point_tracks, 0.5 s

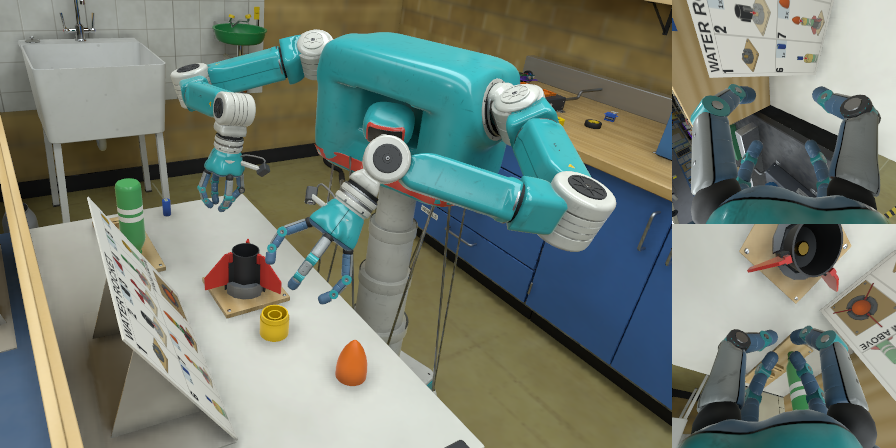R -259 -46 1212, -23 89 39, -84 1 -54, 24, tips 0 -19 123, 19 0 123, 0 18 123, -19 0 123. L -55 78 807, -60 80 5, 3 -4 100, 82, tips 0 48 123, 47 0 123, 0 -48 123, -47 0 123. Base. Camera 1512, 9 -87 -48
0: (226.3, 150.9, 1.165)
1: (227.2, 202.1, 1.224)
2: (208.3, 202.0, 1.200)
3: (0.000, -0.019, 0.123)
4: (0.019, 0.000, 0.123)
5: (0.000, 0.018, 0.123)
6: (-0.019, 0.000, 0.123)
10: (346.4, 210.8, 0.801)
11: (300.6, 271.7, 0.858)
12: (294.0, 281.0, 0.756)
13: (0.000, 0.048, 0.123)
14: (0.047, 0.000, 0.123)
15: (0.000, -0.048, 0.123)
16: (-0.047, 0.000, 0.123)
base: (0.000, 0.000, 0.000)

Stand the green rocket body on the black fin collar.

0: (187.8, 122.0, 1.184)
1: (169.9, 175.1, 1.197)
2: (152.0, 164.8, 1.192)
6: (-0.018, 0.000, 0.123)
10: (346.4, 210.9, 0.801)
11: (300.7, 271.8, 0.858)
12: (294.1, 281.1, 0.756)
14: (0.048, 0.000, 0.123)
